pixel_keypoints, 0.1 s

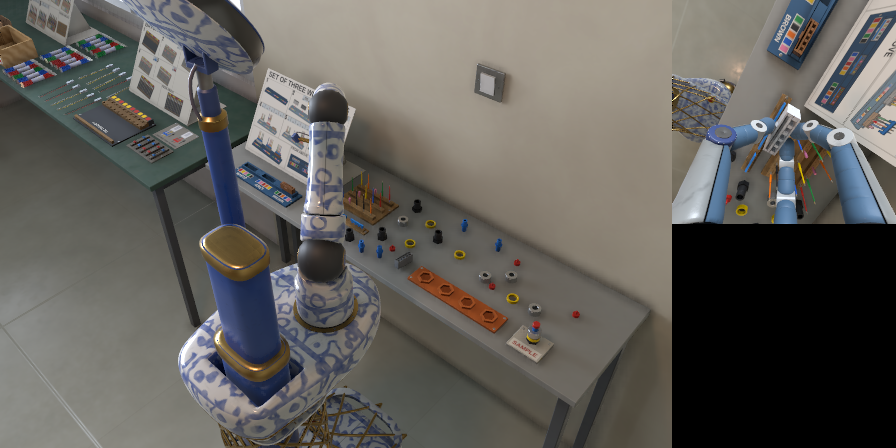R -46 -155 1978, -11 67 73, 70 -47 54, 16, tips 0 -20 146, 10 10 143, -10 10 143. Base. Camera 2099, -4 -75 -66

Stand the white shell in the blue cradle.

R488379500482425502486422498t500511495i495494497m505494496 B497542501
